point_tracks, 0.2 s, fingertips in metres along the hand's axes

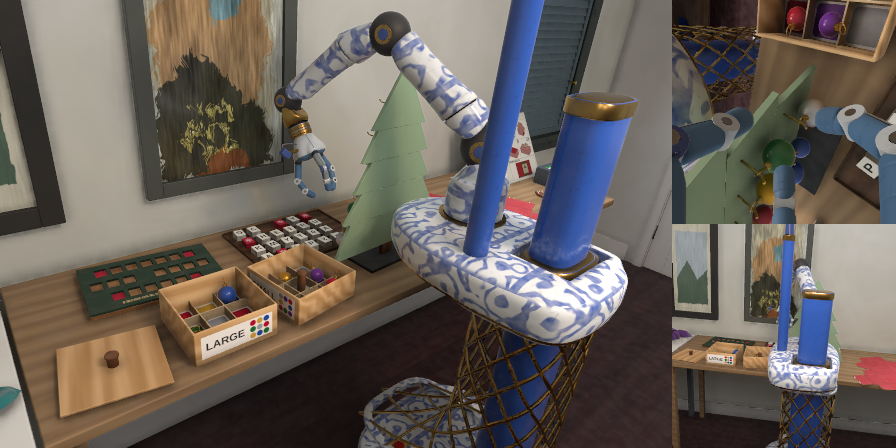R -33 -96 1285, 38 93 4, -32 9 94, 52, tips 0 -34 147, 30 17 146, -30 17 147. Base. Camera 707, 6 -90 -43
0: (305.7, 145.4, 1.280)
1: (326.8, 184.9, 1.251)
2: (318.8, 189.2, 1.319)
3 thumb: (0.000, -0.034, 0.147)
4 index: (0.030, 0.017, 0.146)
5 middle: (-0.030, 0.017, 0.147)
base: (0.000, 0.000, 0.000)

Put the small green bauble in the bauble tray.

0: (321.1, 135.6, 1.324)
1: (338.8, 174.2, 1.289)
2: (334.6, 178.1, 1.360)
3 thumb: (0.000, -0.033, 0.147)
4 index: (0.029, 0.017, 0.146)
5 middle: (-0.029, 0.017, 0.147)
